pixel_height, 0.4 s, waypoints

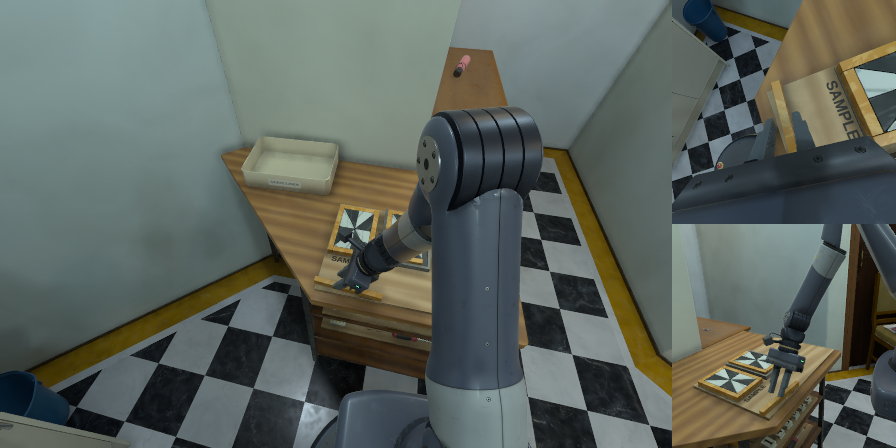R 12 695 410, -49 86 15, 30 0 96, 26. Base. Camera 750, 0 76 65, 100 0 0

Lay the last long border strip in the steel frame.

R340281041500500500500 B500500500
